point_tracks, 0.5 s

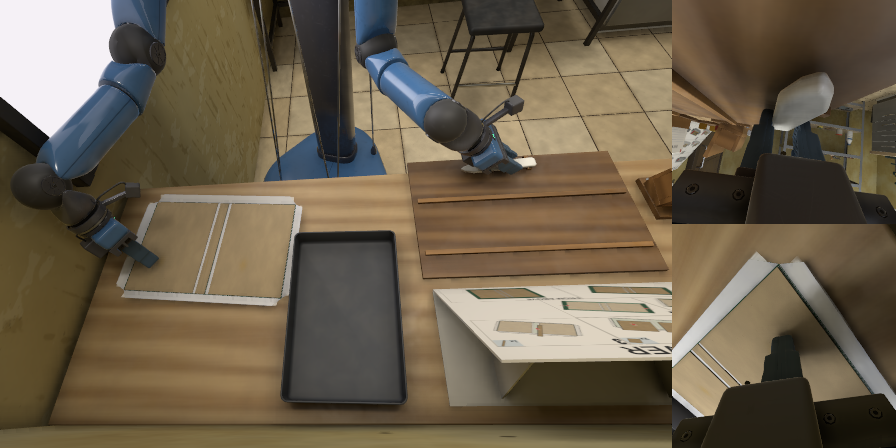R -394 74 688, 36 60 71, -75 -27 61, 0. L 381 -134 712, 82 23 53, -6 -88 48, 23. Base. Camera 620, -9 -47 -88
0: (97.7, 224.0, 0.603)
1: (149.6, 259.9, 0.682)
2: (145.8, 256.7, 0.694)
10: (477.5, 141.1, 0.648)
11: (506.8, 153.6, 0.722)
12: (513.0, 169.1, 0.701)
base: (0.000, 0.000, 0.000)

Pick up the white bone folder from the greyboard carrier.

0: (98.2, 224.5, 0.604)
1: (150.0, 260.2, 0.683)
2: (146.2, 257.0, 0.696)
10: (475.2, 124.8, 0.620)
11: (508.2, 147.6, 0.685)
12: (511.5, 154.3, 0.674)
